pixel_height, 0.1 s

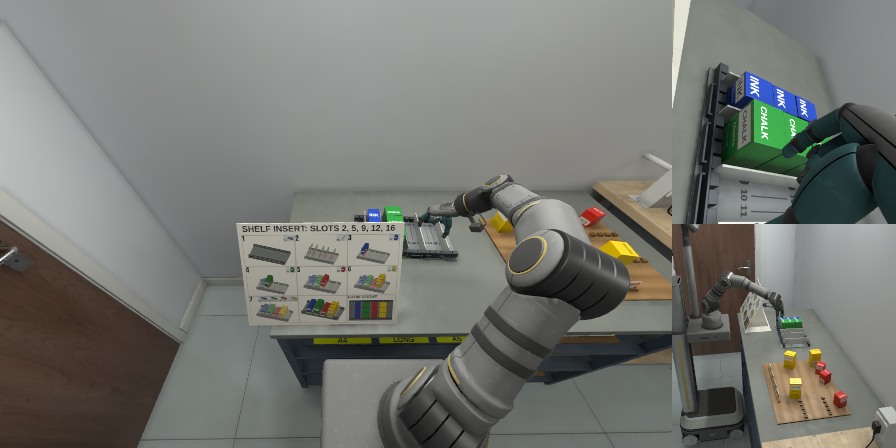R 297 529 490, 0 100 0, -80 0 60, 43, tips 12 1 104, 12 78 105, 5 36 62. Base. Head 0 46. Camera 681, 0 72 70, 100 0 0

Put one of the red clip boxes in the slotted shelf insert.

R431228153500500500501t500500500i500500500m500500500 B497461501
